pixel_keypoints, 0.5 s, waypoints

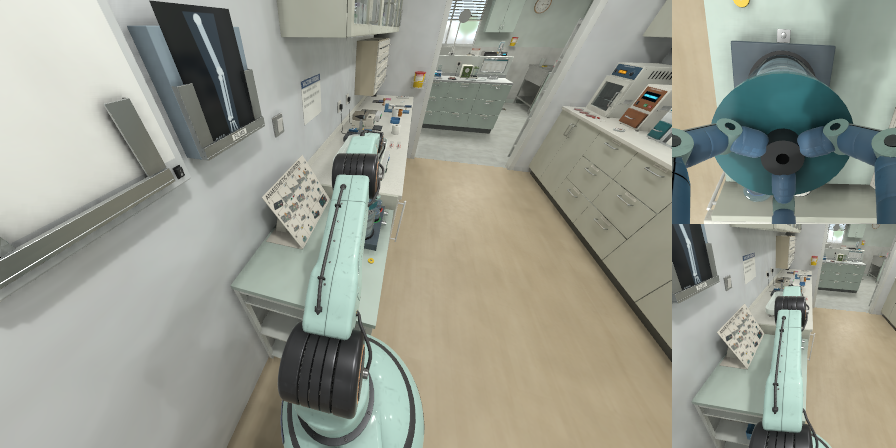R 123 -101 962, -2 77 64, -73 -45 52, 24, tips 0 -21 131, 17 9 132, -16 9 131. Base. Head -89 41. Camera 774, 0 -75 -66

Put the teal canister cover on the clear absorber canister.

R529437524529474527524470519t500508495i488492491m510493494 B500500500 E500500
